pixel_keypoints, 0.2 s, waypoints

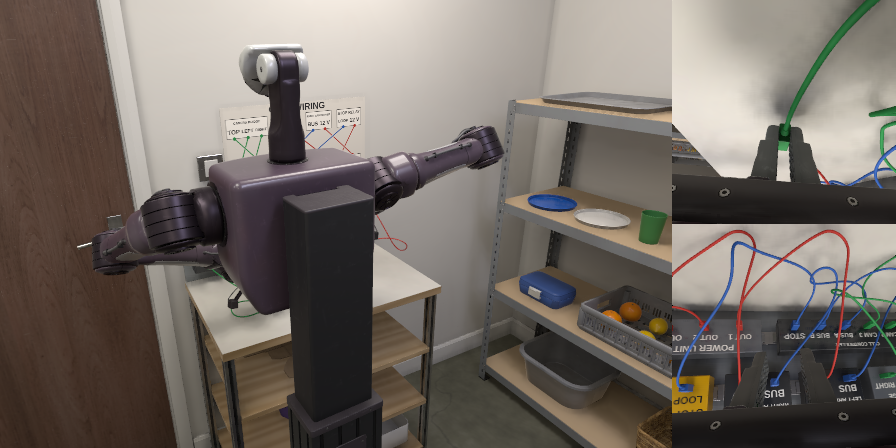R 13 14 1577, -49 39 78, -76 24 -60, 31. L -173 242 1486, 54 56 63, -58 -29 76, 10. Base. Camera 792, -2 -93 -36

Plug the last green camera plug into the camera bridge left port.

R522483500 L416576493441602490443606495 B500500500
